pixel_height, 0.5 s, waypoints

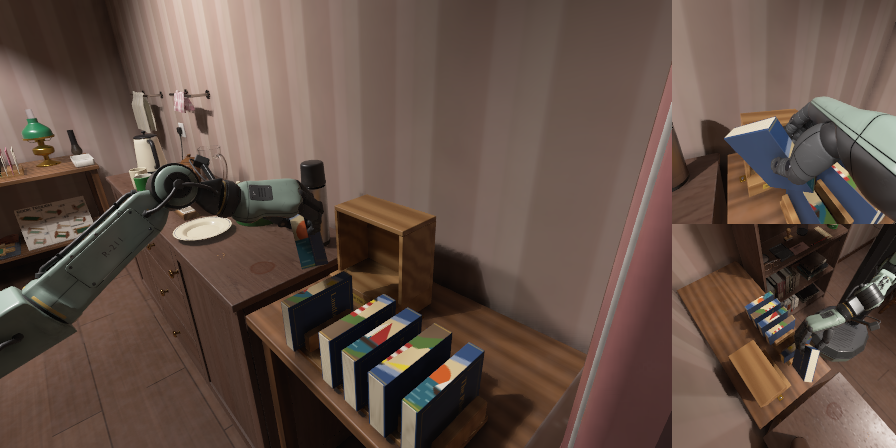R -95 294 699, 27 77 58, 95 -31 -2, 24, tips 20 35 148, 27 79 150, 6 79 150, -16 77 145. Camera 525, -2 40 91, 100 6 0

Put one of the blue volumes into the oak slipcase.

R299236181542552504485t500535486i499478493m500490497r500495499
